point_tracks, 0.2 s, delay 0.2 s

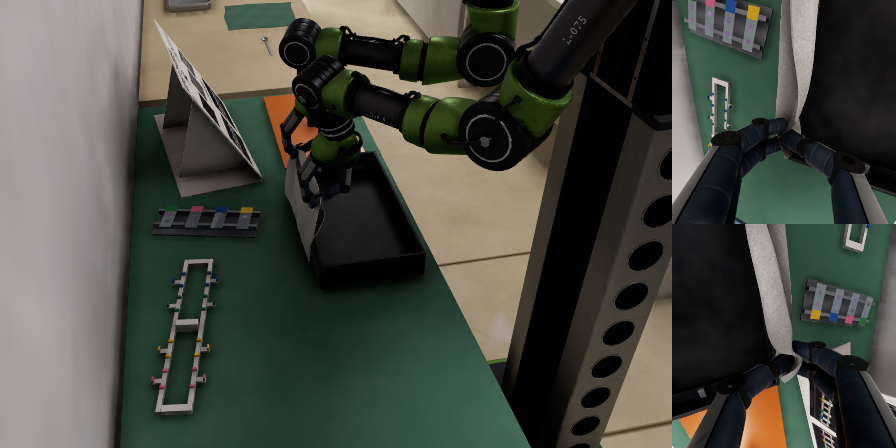R -76 -152 1407, -34 80 50, -92 -16 -37, 0, tips 0 3 141, 12 14 144, -12 14 145. L -38 -47 1267, -35 79 50, 91 17 37, 0, tips 0 6 140, 12 -5 144, -12 -6 144. Base. Camera 864, 0 -80 -60
0: (317.4, 99.6, 1.347)
1: (303.3, 151.3, 1.411)
2: (294.4, 149.5, 1.403)
3: (0.000, 0.003, 0.141)
4: (0.012, 0.014, 0.144)
5: (-0.012, 0.014, 0.145)
10: (336.7, 144.1, 1.206)
11: (319.5, 199.1, 1.270)
12: (309.7, 197.2, 1.263)
13: (0.000, 0.006, 0.140)
14: (0.012, -0.005, 0.144)
15: (-0.012, -0.006, 0.144)
base: (0.000, 0.000, 0.000)

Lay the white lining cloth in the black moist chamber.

0: (336.1, 115.6, 1.378)
1: (329.6, 166.1, 1.446)
2: (320.7, 165.5, 1.441)
3: (0.000, 0.025, 0.124)
4: (0.012, -0.007, 0.135)
5: (-0.012, -0.006, 0.135)
10: (356.5, 160.7, 1.237)
11: (347.7, 214.0, 1.306)
12: (337.9, 213.5, 1.301)
13: (0.000, -0.014, 0.128)
14: (0.012, 0.014, 0.133)
15: (-0.012, 0.012, 0.135)
